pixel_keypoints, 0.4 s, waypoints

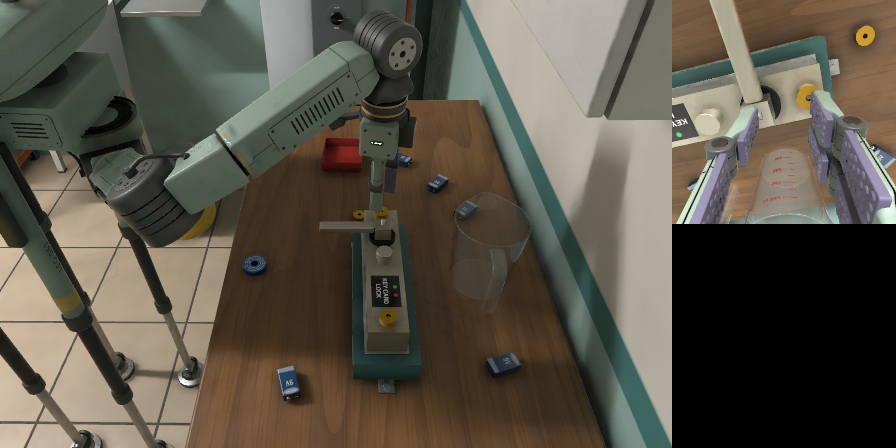R 70 -53 830, 2 73 68, 25 -66 70, 40. Base. Camera 702, -2 -73 -68

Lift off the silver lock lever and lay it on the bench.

R549397506547506504546470506 B500500500
